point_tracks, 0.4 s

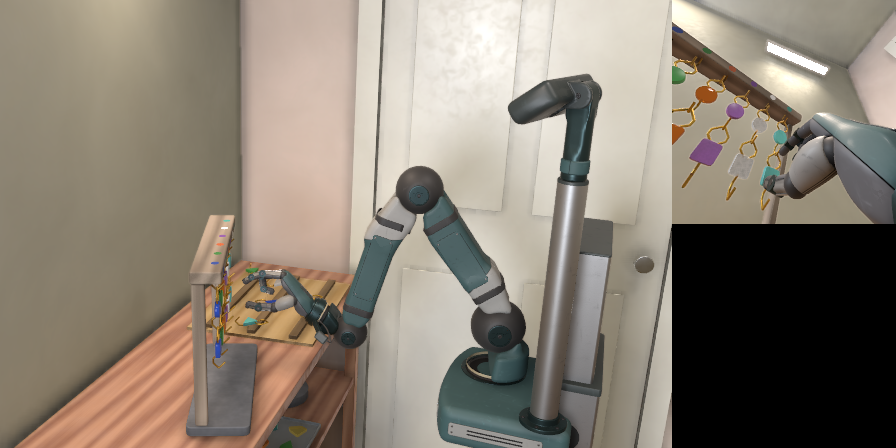R -187 149 1620, -99 12 -2, -12 -99 -2, 22, tips 15 21 125, 16 72 126, 6 43 74. Base. Camera 798, 3 -95 -30
0: (304.1, 284.9, 1.622)
1: (250.5, 300.9, 1.620)
2: (248.2, 281.9, 1.619)
3: (0.015, 0.021, 0.125)
4: (0.016, 0.072, 0.126)
5: (0.006, 0.043, 0.074)
base: (0.000, 0.000, 0.000)

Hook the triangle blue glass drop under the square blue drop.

0: (311.3, 286.4, 1.621)
1: (257.7, 302.3, 1.619)
2: (255.4, 283.3, 1.618)
4: (0.015, 0.072, 0.126)
5: (0.006, 0.044, 0.074)
